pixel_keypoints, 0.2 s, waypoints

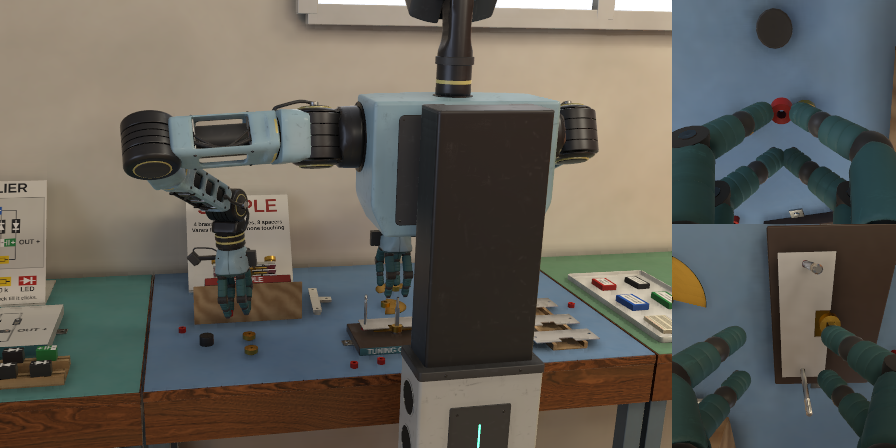R 122 132 1647, -3 96 27, 18 27 -95, 51, tips 19 -33 131, 19 33 131, -19 34 131, -19 -34 131. L -203 174 1576, 7 96 26, 6 -26 96, 10, tips 18 11 130, 19 -15 131, -19 -6 129, -19 6 129. Base. Camera 666, 2 -96 -26

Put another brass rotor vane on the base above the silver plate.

R560489544553557544560574542t500499500i500501500m500500500r500499500 L424514519430593515428598522t500493497i500513495m500507497r500493497 B500500500
